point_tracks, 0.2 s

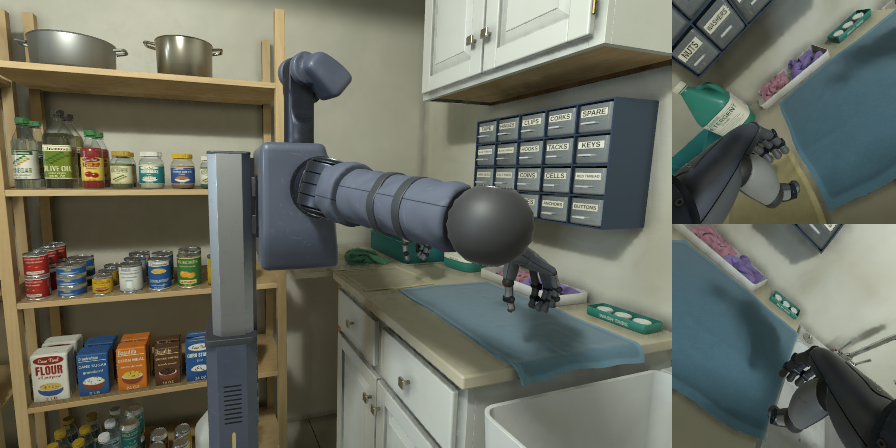R 390 167 802, -1 99 13, 95 -3 30, 44, tips 15 18 124, 21 77 126, 4 77 125, -12 77 122, -28 78 109. L 259 107 1252, -1 99 14, -95 3 -30, 41, tips 15 -19 125, 21 -75 125, 4 -75 125, -12 -76 122, -27 -78 110. Base. Camera 1286, 1 -99 -13
0: (526.6, 246.5, 0.785)
1: (509.5, 304.5, 0.792)
2: (534.3, 301.7, 0.811)
3: (0.015, 0.018, 0.124)
4: (0.021, 0.077, 0.126)
5: (0.004, 0.077, 0.125)
6: (-0.012, 0.077, 0.122)
7: (-0.028, 0.078, 0.109)
10: (415.9, 219.2, 1.236)
11: (406.0, 256.3, 1.243)
12: (422.7, 255.3, 1.261)
13: (0.015, -0.019, 0.125)
14: (0.021, -0.075, 0.125)
15: (0.004, -0.075, 0.125)
16: (-0.012, -0.076, 0.122)
17: (-0.027, -0.078, 0.110)
base: (0.000, 0.000, 0.000)

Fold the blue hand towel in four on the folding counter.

0: (525.3, 259.3, 0.777)
1: (508.8, 317.8, 0.784)
2: (532.4, 314.6, 0.803)
3: (0.015, 0.021, 0.124)
4: (0.021, 0.073, 0.126)
5: (0.004, 0.076, 0.125)
6: (-0.012, 0.075, 0.122)
7: (-0.028, 0.077, 0.109)
10: (413.5, 226.6, 1.225)
11: (403.6, 264.0, 1.232)
12: (420.4, 262.8, 1.250)
16: (-0.012, -0.075, 0.122)
